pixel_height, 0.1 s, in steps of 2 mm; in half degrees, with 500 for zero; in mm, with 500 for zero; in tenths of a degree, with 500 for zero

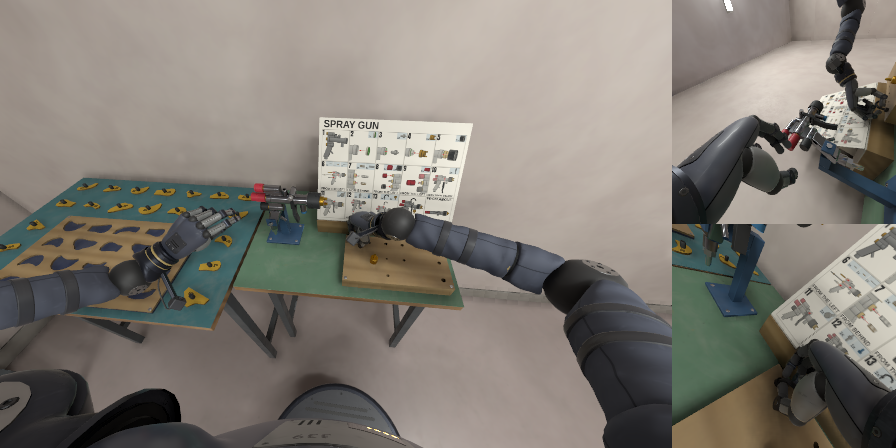R 59 547 432, -10 99 7, -44 -11 89, 2, tips 17 35 107, 18 59 108, 6 43 74, -10 41 66, -21 39 60. L -261 402 375, 49 26 83, -62 78 12, 30, tips 15 -25 125, 24 -70 125, 6 -69 126, -10 -40 66, -21 -40 59. Base. Camera 1392, 0 74 67, 100 0 0

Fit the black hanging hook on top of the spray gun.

R354239421500500500498t500501500i501495500m500500500r500500500l500500499 L229220495500500500499t500500500m500500500r500500500l500500500 B500500500
